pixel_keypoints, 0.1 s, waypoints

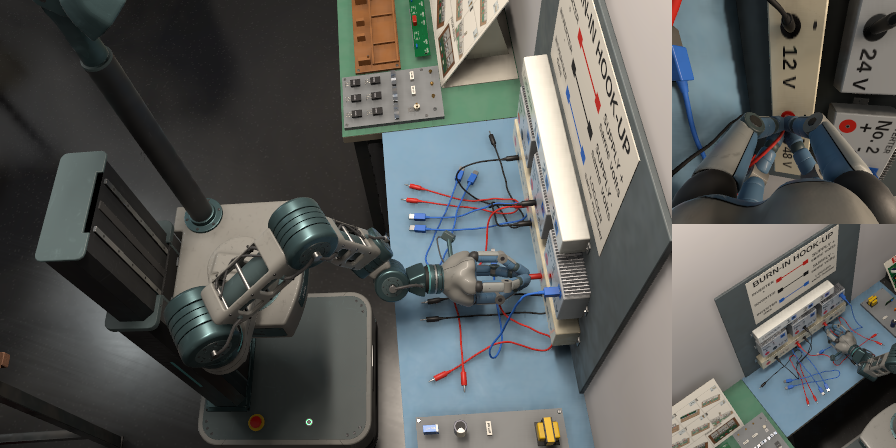R 369 107 1359, 100 -2 3, 3 27 -96, 0, tips 0 -8 158, 8 0 158, 0 10 158, -9 0 159. Base. Camera 1377, -16 -47 -87

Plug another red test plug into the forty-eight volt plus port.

R625580500682575500685580500t500532476i455500459m500455460r546500458 B500500500
